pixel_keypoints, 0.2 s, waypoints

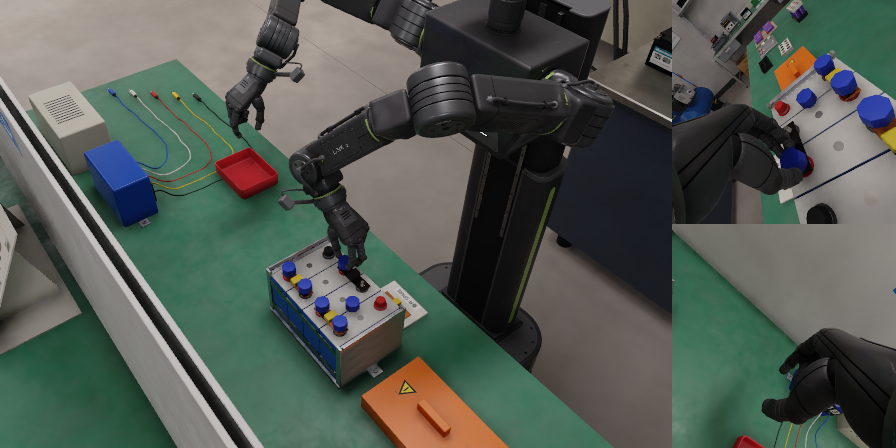R -186 -200 1315, 0 71 71, -80 43 -43, 21, tips 13 16 105, 13 62 105, 5 36 62, -8 34 56, -18 33 50. L 17 67 1208, 0 71 70, -70 -50 51, 20, tips 13 -24 105, 20 -57 106, 5 -56 106, -8 -36 47, -18 -35 43. Base. Camera 1055, 0 -71 -71

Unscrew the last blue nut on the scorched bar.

R406285500t500500500i501500500m500500499r500500500l500500500 L508481497502538501514560495t500501500i500499500m500499500r500500500l500500501 B500500500
